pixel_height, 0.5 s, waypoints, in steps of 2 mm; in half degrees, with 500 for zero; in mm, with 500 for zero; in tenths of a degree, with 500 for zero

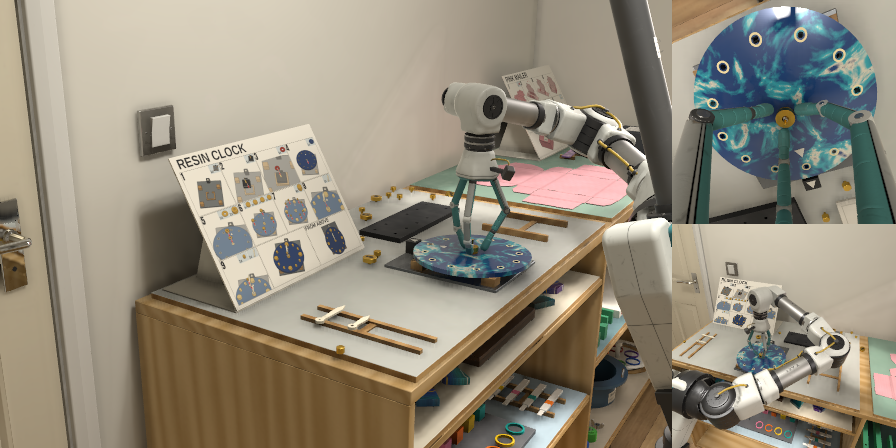R 281 528 1521, -1 100 0, -100 -1 -9, 31, tips 0 -22 199, 19 11 200, -19 11 199. Base. Camera 1418, 0 30 95, 100 0 0

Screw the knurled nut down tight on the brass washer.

R472244446500490500497t500502500i498498500m502499500
